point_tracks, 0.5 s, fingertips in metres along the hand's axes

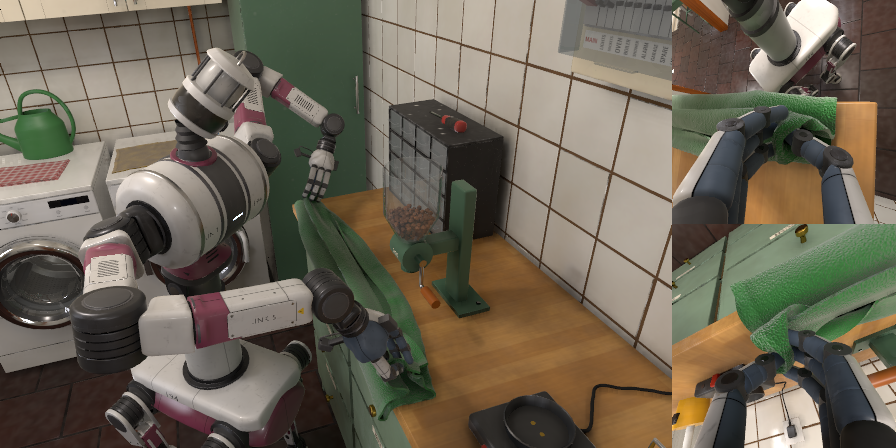R 114 262 933, 56 63 54, 1 -66 75, 1, tips 0 -6 142, 23 6 145, 0 13 147, -23 4 144. L -77 -90 1586, -28 96 -7, -24 0 97, 2, tips 0 6 142, 23 -5 144, 0 -14 147, -23 -6 145. Camera 1640, -6 -87 -49
0: (362.3, 330.2, 0.868)
1: (396.5, 368.1, 0.925)
2: (395.6, 358.2, 0.941)
3 thumb: (0.000, -0.006, 0.142)
4 index: (0.023, 0.006, 0.145)
5 middle: (0.000, 0.013, 0.147)
6 ring: (-0.023, 0.004, 0.144)
10: (321.3, 158.7, 1.594)
11: (310.0, 194.8, 1.597)
12: (311.4, 194.4, 1.575)
13 thumb: (0.000, 0.006, 0.142)
14 index: (0.023, -0.005, 0.144)
15 middle: (0.000, -0.014, 0.147)
16 ring: (-0.023, -0.006, 0.145)

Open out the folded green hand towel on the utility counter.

0: (309.5, 345.3, 0.855)
1: (356.3, 377.3, 0.907)
2: (355.6, 367.7, 0.922)
3 thumb: (0.000, 0.002, 0.138)
4 index: (0.023, 0.003, 0.144)
5 middle: (0.000, 0.004, 0.144)
6 ring: (-0.023, 0.003, 0.143)
10: (299.2, 167.6, 1.612)
11: (283.7, 199.6, 1.576)
12: (284.7, 197.3, 1.557)
13 thumb: (0.000, -0.001, 0.139)
14 index: (0.023, -0.003, 0.144)
15 middle: (0.000, -0.004, 0.144)
16 ring: (-0.023, -0.004, 0.144)
